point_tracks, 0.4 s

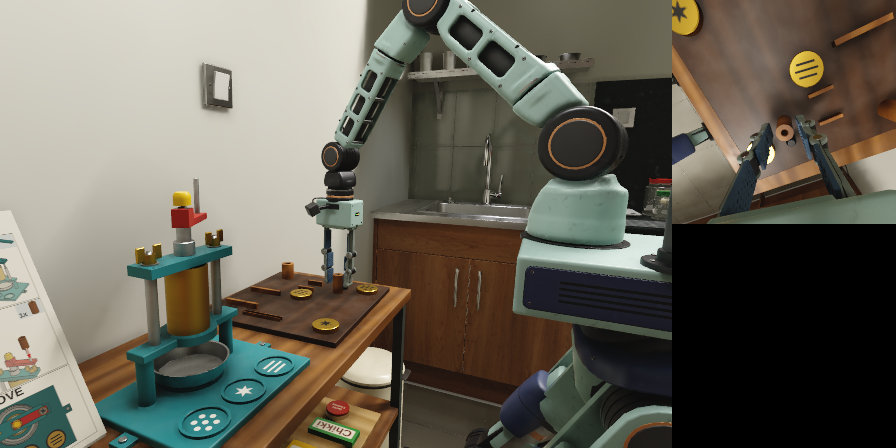R 6 123 969, -2 99 16, -84 -10 53, 40. Base. Camera 339, 1 -99 -17
0: (338.3, 225.0, 0.949)
1: (348.1, 276.7, 0.953)
2: (326.9, 272.4, 0.985)
base: (0.000, 0.000, 0.000)

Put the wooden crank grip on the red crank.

0: (338.4, 225.1, 0.949)
1: (341.0, 275.3, 0.964)
2: (333.9, 273.8, 0.975)
